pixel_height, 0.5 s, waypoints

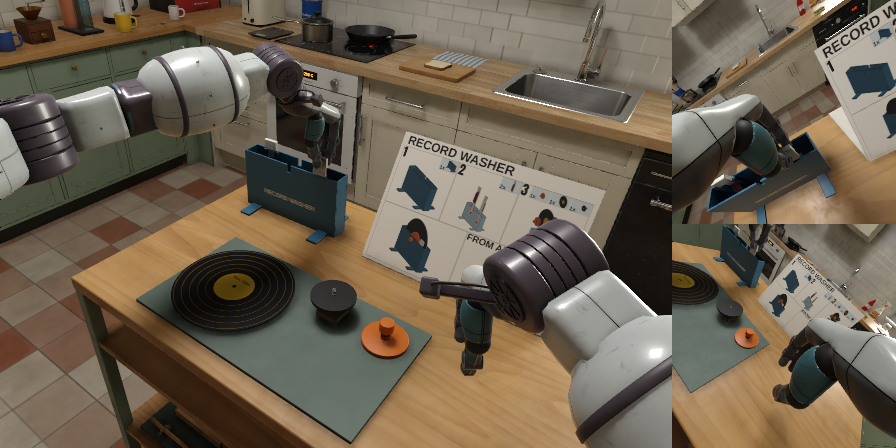R 204 504 473, -1 100 0, 20 0 98, 36, tips 21 30 153, 30 86 155, 6 86 155. L -10 503 1034, 4 100 -2, -58 1 -82, 5, tips 21 -43 153, 30 -68 154, 6 -68 154. Base. Camera 698, 3 55 83, 100 -5 0

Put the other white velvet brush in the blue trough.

R468346194t500500500m500501500 L321163180500500500495t501485495i499510496m500505498 B500500500
